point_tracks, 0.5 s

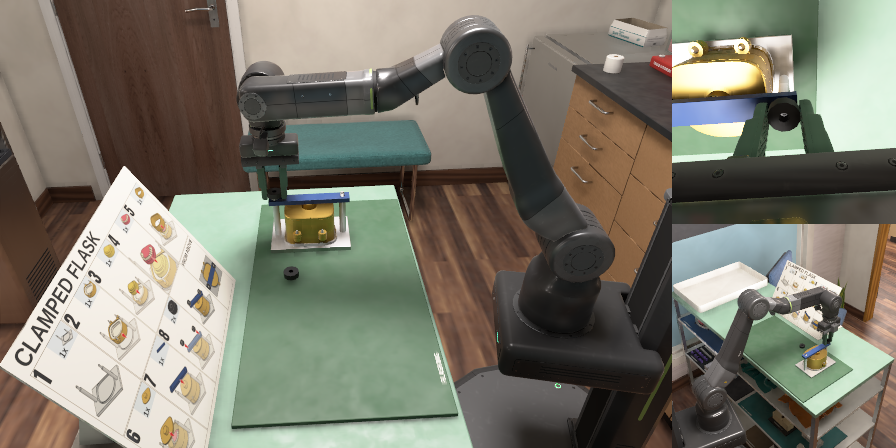R -127 -65 1040, 2 83 56, -100 6 -4, 28. Base. Camera 652, -2 -83 -56
0: (267.7, 137.7, 0.972)
1: (285.1, 190.6, 1.041)
2: (261.6, 191.9, 1.039)
base: (0.000, 0.000, 0.000)

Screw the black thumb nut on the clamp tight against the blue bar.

0: (268.2, 137.7, 0.972)
1: (277.0, 192.8, 1.035)
2: (270.2, 189.6, 1.046)
